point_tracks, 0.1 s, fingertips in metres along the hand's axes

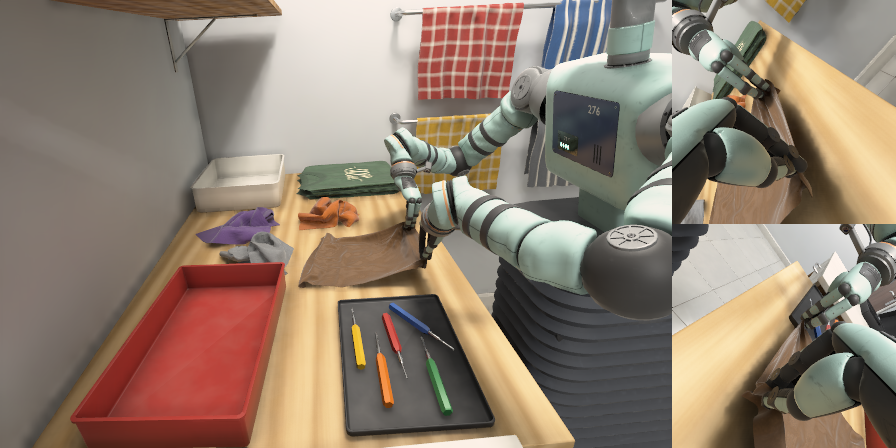R 181 0 952, -4 95 31, 9 31 -95, 0, tips 12 33 105, 18 41 105, 4 40 105. L 189 65 813, -5 86 51, 9 51 -85, 0, tips 11 -43 103, 19 -38 104, 6 -43 106. Base. Camera 1258, -5 -90 -43
0: (413.7, 174.4, 0.915)
1: (407.7, 221.6, 0.962)
2: (410.0, 224.1, 0.943)
3 thumb: (0.012, 0.033, 0.105)
4 index: (0.018, 0.041, 0.105)
5 middle: (0.004, 0.040, 0.105)
10: (436.1, 203.5, 0.751)
11: (426.8, 257.1, 0.804)
12: (424.0, 251.5, 0.821)
13 thumb: (0.011, -0.043, 0.103)
14 index: (0.019, -0.038, 0.104)
15 middle: (0.006, -0.043, 0.106)
base: (0.000, 0.000, 0.000)

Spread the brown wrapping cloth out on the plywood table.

0: (419.5, 181.4, 0.922)
1: (415.3, 227.6, 0.970)
2: (417.6, 230.4, 0.951)
3 thumb: (0.016, 0.062, 0.090)
4 index: (0.015, 0.023, 0.096)
5 middle: (0.005, 0.030, 0.100)
10: (442.7, 210.7, 0.761)
11: (435.8, 263.3, 0.813)
12: (432.9, 257.8, 0.830)
13 thumb: (0.016, -0.064, 0.091)
14 index: (0.015, -0.023, 0.095)
15 middle: (0.004, -0.033, 0.100)
